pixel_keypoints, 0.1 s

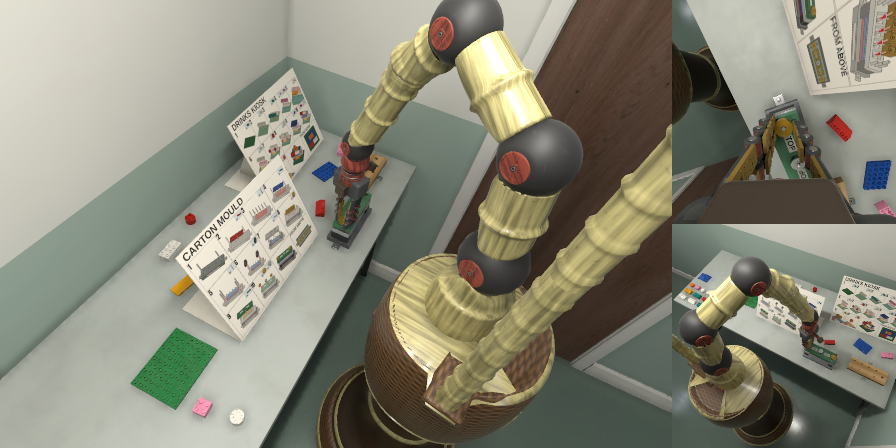R 25 -19 1194, -11 65 75, -72 -58 39, 27. Base. Camera 993, 11 -65 -75

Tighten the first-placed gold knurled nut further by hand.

R512447500509493502506486497 B500500500
